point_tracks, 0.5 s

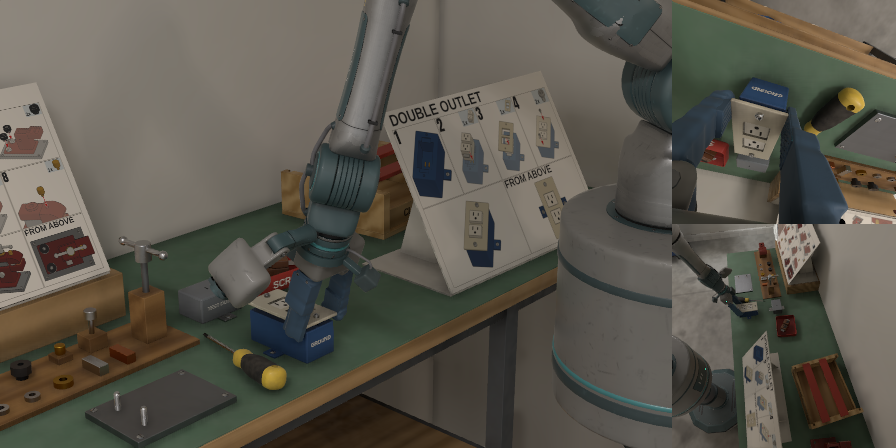R -52 139 1510, -25 79 56, -69 26 -67, 59. Base. Camera 1555, -1 -94 -34
0: (318.0, 257.4, 1.442)
1: (317.2, 316.7, 1.537)
2: (275.0, 335.6, 1.483)
base: (0.000, 0.000, 0.000)

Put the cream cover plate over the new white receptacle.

0: (317.7, 261.0, 1.442)
1: (313.7, 321.4, 1.532)
2: (277.9, 337.6, 1.487)
